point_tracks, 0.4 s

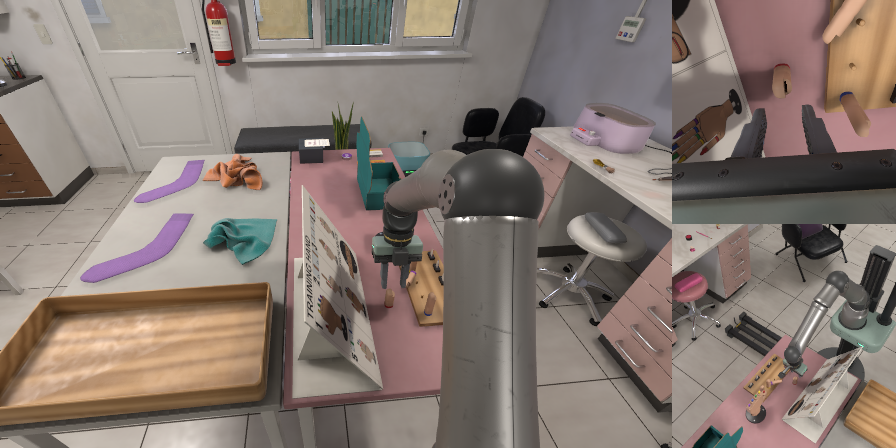R 143 145 799, 0 90 43, 100 -3 6, 36. Camera 704, 0 -79 -62
0: (396.5, 239.0, 0.747)
1: (381.3, 281.8, 0.798)
2: (403.7, 281.0, 0.801)

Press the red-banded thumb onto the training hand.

0: (403.2, 262.2, 0.695)
1: (381.3, 285.6, 0.792)
2: (404.8, 284.3, 0.796)
